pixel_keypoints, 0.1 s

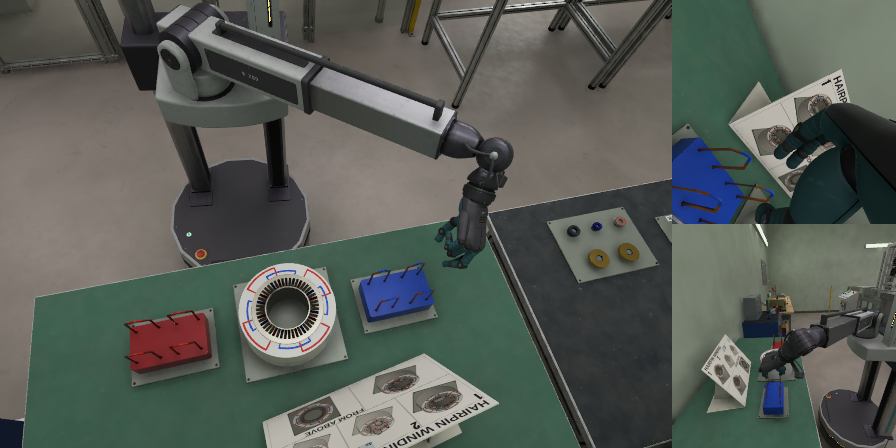R 241 58 939, -55 47 69, 25 88 -40, 45, tips 15 18 122, 24 77 123, 6 77 123, -9 31 78, -19 32 70. Base. Camera 1081, 7 -47 -88

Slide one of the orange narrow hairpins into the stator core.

R652512532602538517618579514t500500500i500501500m500500500r500500499l500500501 B500500500
